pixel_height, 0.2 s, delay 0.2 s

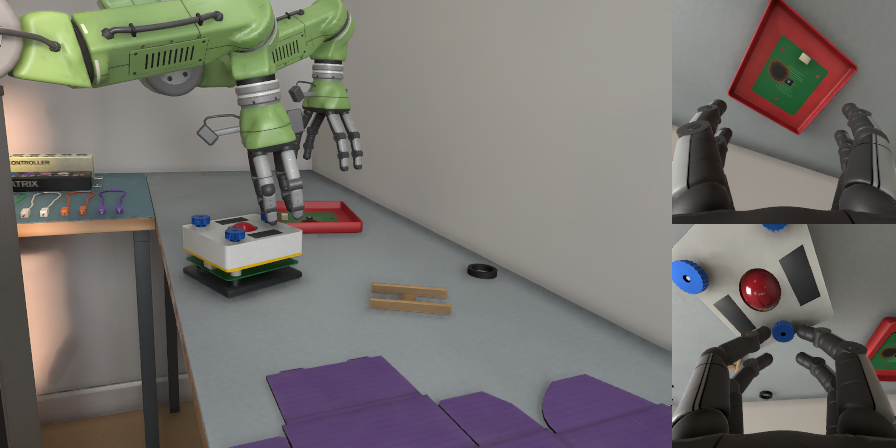R -71 177 734, 20 98 5, -28 0 96, 28, tips 18 -22 146, 18 22 146, -18 22 147, -18 -22 147. L -16 144 1032, 0 100 0, -70 0 72, 126, tips 18 73 147, 18 -73 147, -18 -73 147, -18 73 147. Base. Camera 270, 1 26 97, 100 -4 0

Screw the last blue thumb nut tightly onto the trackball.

R273206093500389500499t500499500i500500500m500500500r500500500 L324157127500500500500t500500500i500500500m500500500r500500500 B500500500
